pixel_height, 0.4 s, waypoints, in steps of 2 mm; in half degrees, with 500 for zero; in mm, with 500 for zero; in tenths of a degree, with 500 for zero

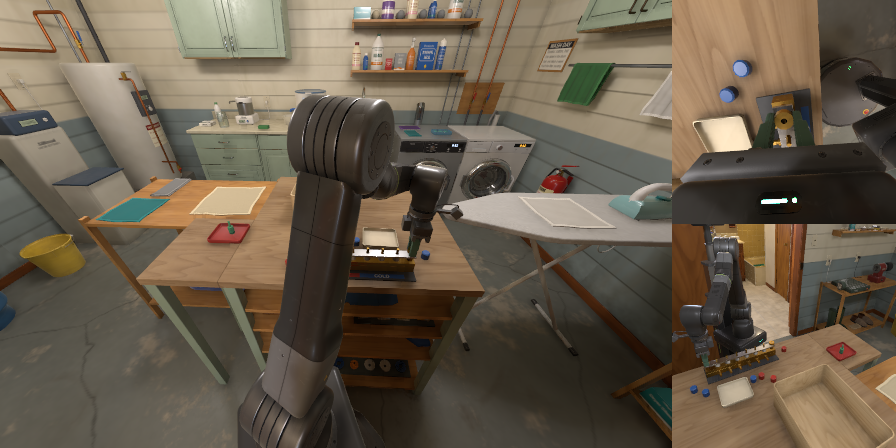R 234 464 514, 0 100 -1, -13 -1 -99, 25. Base. Camera 1415, 0 58 81, 100 0 0

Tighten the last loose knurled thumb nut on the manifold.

R411249474500598500475 B500500500
